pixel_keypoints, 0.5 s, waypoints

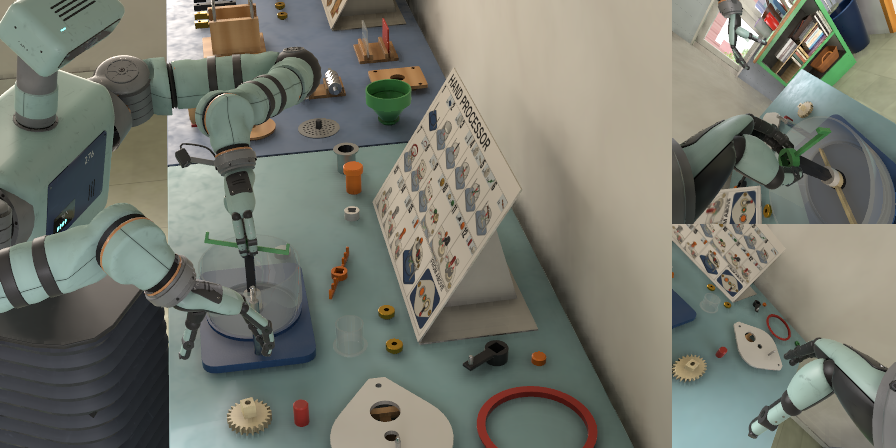R -137 153 1334, 4 84 54, 99 -10 8, 81, tips 13 -10 103, 18 89 104, 3 89 105. L -139 33 1675, 12 87 47, -25 -43 87, 21, tips 12 -21 104, 19 -55 105, 5 -55 105. Base. Camera 1082, -4 -84 -55

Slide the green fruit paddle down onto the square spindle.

R381566500t500500500 L404436497408530496411540508t501487497i499506499m500507498 B500500500
